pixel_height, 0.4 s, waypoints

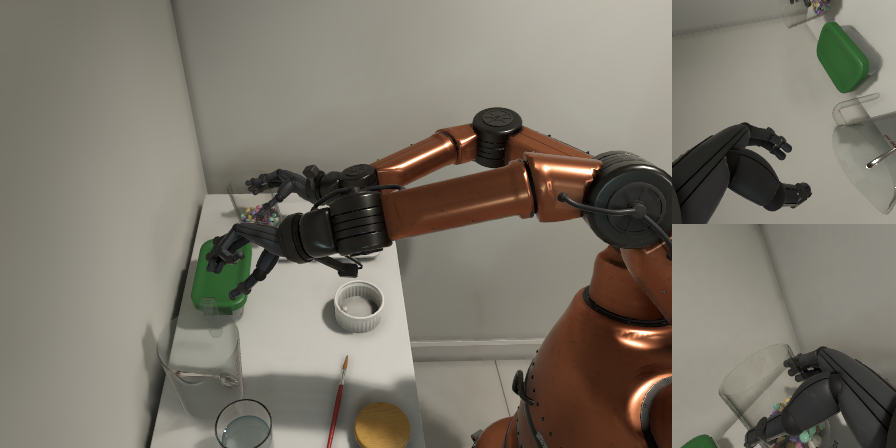R -159 748 892, -88 37 -31, -33 1 94, 81, tips 12 -7 104, 17 88 104, 3 84 105, -11 84 103. L -152 600 541, -67 62 -41, 59 10 -80, 41, tips 13 -13 104, 20 -66 105, 6 -66 105, -8 -34 55. Camera 851, 0 68 74, 100 0 0

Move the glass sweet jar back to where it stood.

R226193097500512501486t504544499i500477503m501493500r500495501 L225278251500500500501t500500500i500500500m500500500r500500500
